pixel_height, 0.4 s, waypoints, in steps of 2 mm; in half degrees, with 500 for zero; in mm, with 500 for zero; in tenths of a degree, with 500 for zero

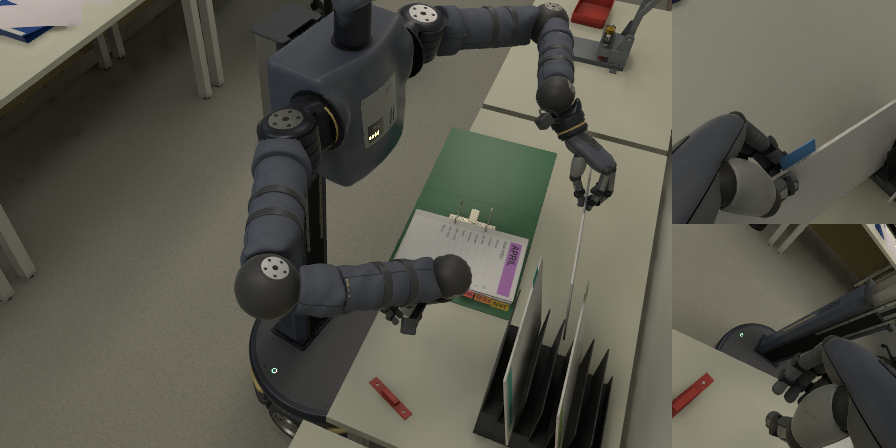R 128 1032 705, 19 98 3, -79 13 60, 17, tips 15 31 124, 21 63 125, 4 62 125, -13 63 122, -27 66 109. L 499 915 912, -4 94 -35, -81 17 57, 0, tips 16 -42 123, 19 -57 126, 4 -54 125, -12 -51 120, -27 -50 108. Base. Camera 1990, 0 73 68, 100 0 0

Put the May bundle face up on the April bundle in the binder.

R430277499499520514499t500500500i500500500m500500500r500500500l499499500 L588168543504511497500t502469483i500525489m501508496r500501500l500500500 B500500500
